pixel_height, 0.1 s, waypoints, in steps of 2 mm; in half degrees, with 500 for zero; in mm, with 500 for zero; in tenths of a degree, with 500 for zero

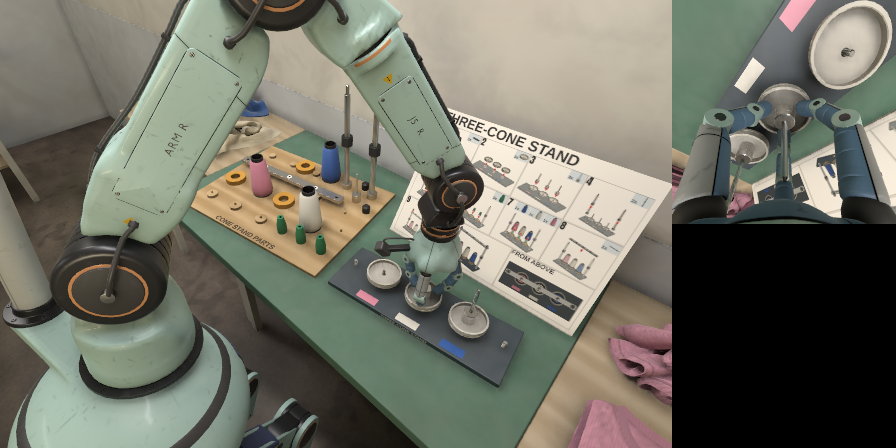R 162 566 450, 0 100 0, 45 0 89, 32, tips 0 -24 147, 21 12 147, -21 12 146. Base. Camera 1397, -1 66 75, 100 1 0

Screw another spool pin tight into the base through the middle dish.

R424288416500444500501t500500500i500500500m500500500 B500500500
